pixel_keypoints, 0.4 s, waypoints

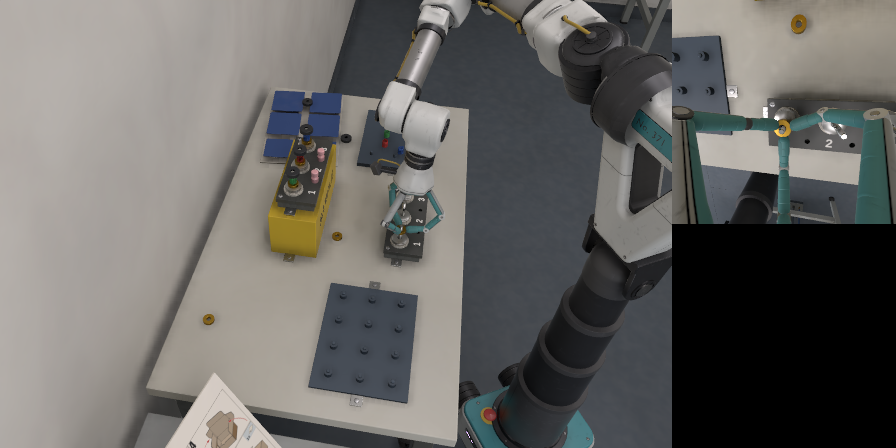R 142 30 1353, -12 76 63, 62 -44 65, 17, tips 0 -14 167, 13 8 166, -13 7 166. Base. Camera 1063, 2 -67 -74

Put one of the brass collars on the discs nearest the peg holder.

R572466513558531516563525508t500504498i491497495m509497496 B500500500
